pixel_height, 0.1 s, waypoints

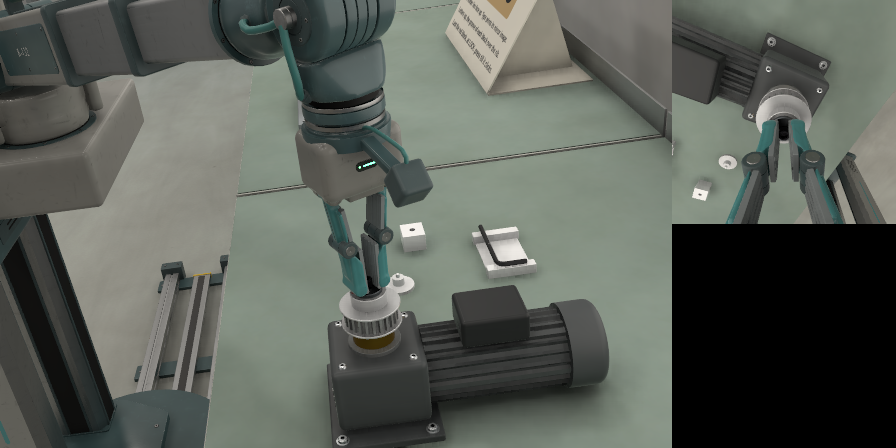R -21 355 560, 0 100 0, -88 0 -48, 8. Camera 503, -6 48 88, 99 13 0

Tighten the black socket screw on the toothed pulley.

R364270148500547500492
